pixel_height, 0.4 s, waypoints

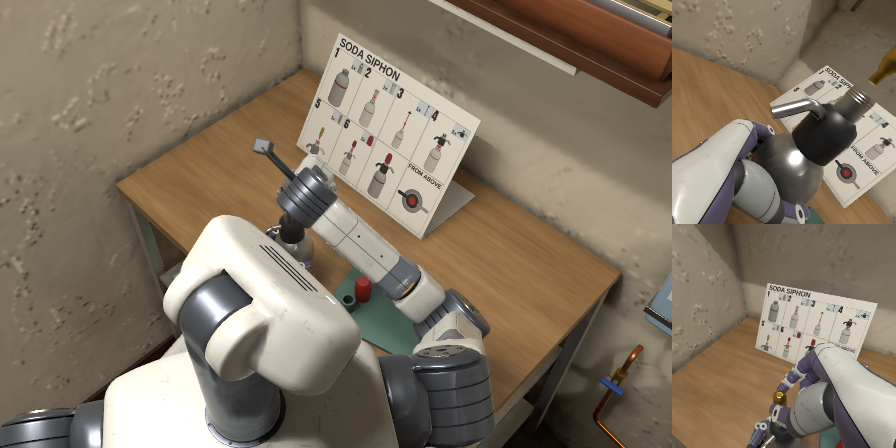R -93 939 868, -49 80 35, 57 -1 82, 5, tips 15 33 124, 16 60 126, 6 45 63, -10 42 56, -22 41 51. L -85 1135 873, 87 26 41, 42 1 -91, 71, tips 15 -4 125, 21 -90 126, 4 -90 126, -12 -92 122, -27 -91 108. Base. Camera 1240, -1 77 64, 100 1 0

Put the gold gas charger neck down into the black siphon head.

R289194277501500498495t501514496i502488495m500500500r500500500l501499501 L297249105499500500485t501470497i499515500m500505499r500506500l500500500 B500500500
